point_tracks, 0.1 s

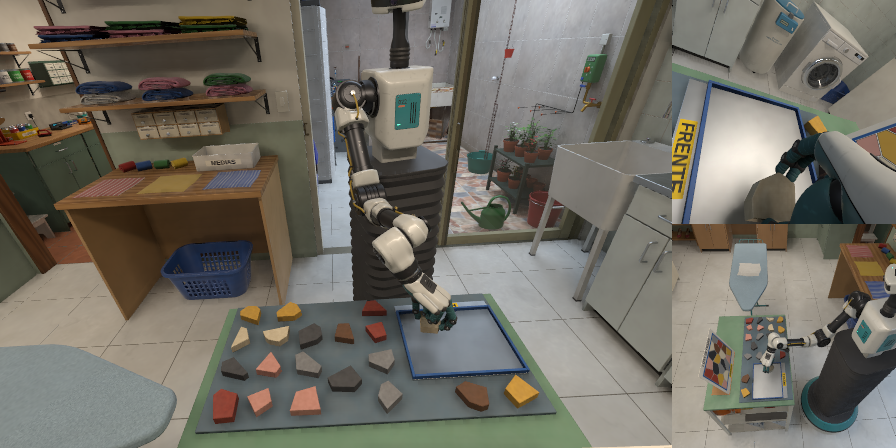R 236 237 766, 6 87 50, 86 21 -46, 45, tips 15 16 124, 24 77 125, 7 76 125, -10 42 56, -22 41 51. Base. Camera 674, -6 -87 -49
0: (434.6, 281.1, 0.707)
1: (416.7, 313.8, 0.781)
2: (443.0, 322.9, 0.751)
3: (0.015, 0.016, 0.124)
4: (0.024, 0.077, 0.125)
5: (0.007, 0.076, 0.125)
6: (-0.010, 0.042, 0.056)
7: (-0.022, 0.041, 0.051)
base: (0.000, 0.000, 0.000)

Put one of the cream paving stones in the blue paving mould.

0: (439.6, 283.4, 0.704)
1: (424.0, 317.0, 0.776)
2: (444.4, 324.4, 0.752)
3: (0.016, 0.028, 0.123)
4: (0.023, 0.070, 0.124)
5: (0.006, 0.070, 0.124)
7: (-0.021, 0.040, 0.051)
